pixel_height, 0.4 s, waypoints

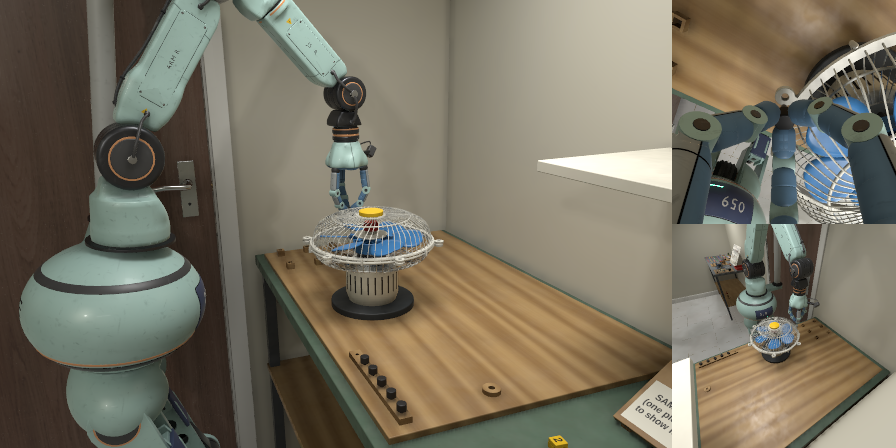R 17 299 1235, 0 100 0, 33 0 -94, 8, tips 0 -12 146, 11 6 146, -10 6 146. Base. Camera 494, -1 27 96, 100 3 0

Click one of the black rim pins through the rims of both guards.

R347209186500500500504t500519488i474485480m525487481 B500501500
